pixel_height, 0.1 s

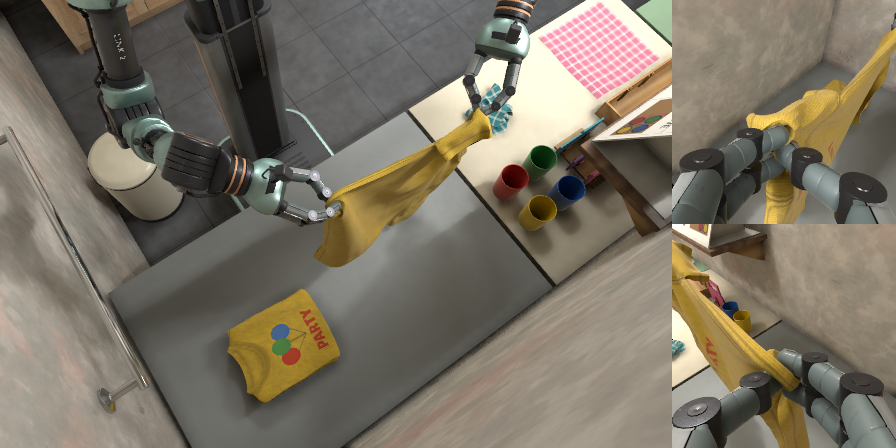R -5 776 305, 86 50 -9, -10 0 -99, 0, tips 0 -6 146, 12 3 147, -12 5 148. L 263 765 487, -26 53 -81, -95 0 31, 0, tips 0 3 146, 12 -5 147, -12 -6 148. Base. Camera 1197, 1 94 33, 100 -1 0

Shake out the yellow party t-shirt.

R329207412500500500500t500528482i500477487m500476486 L483105441500500500501t500472482i500521488m500524487 B500500500
